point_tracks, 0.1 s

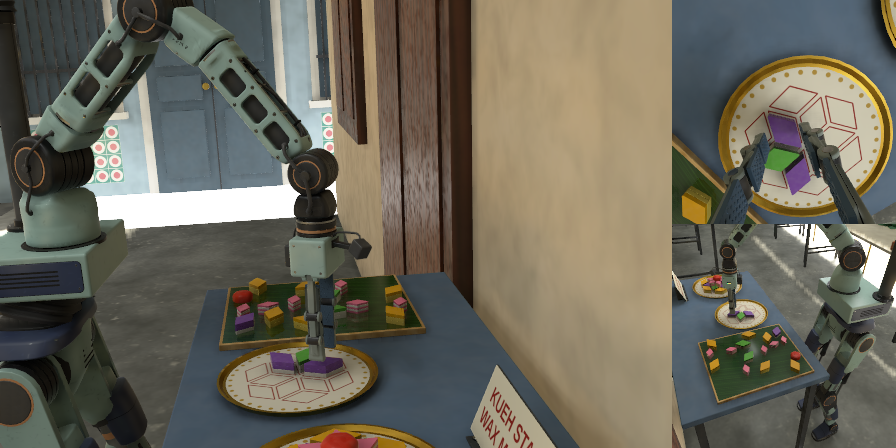R -22 191 1173, 5 97 23, -32 23 -92, 43. Base. Camera 524, -5 -97 -24
0: (317.8, 269.7, 1.146)
1: (327.9, 332.8, 1.203)
2: (314.9, 347.6, 1.144)
base: (0.000, 0.000, 0.000)

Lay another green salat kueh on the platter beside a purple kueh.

0: (317.9, 255.2, 1.164)
1: (329.2, 317.4, 1.223)
2: (313.6, 332.4, 1.161)
